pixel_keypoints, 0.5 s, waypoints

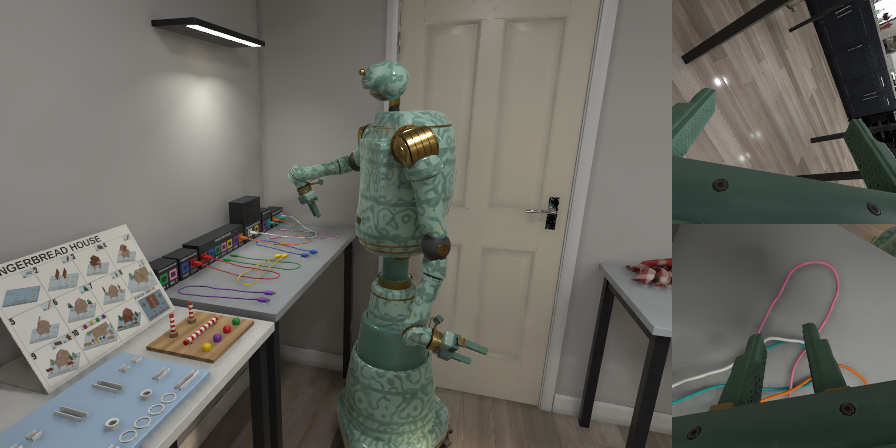R -93 -46 1983, 40 86 33, 40 16 -90, 32. L 442 419 1326, 94 35 -5, 15 -52 -84, 110. Base. Camera 1437, 1 -97 -26

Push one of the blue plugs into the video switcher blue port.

R470458491486488478484491476 L601674500 B500500500
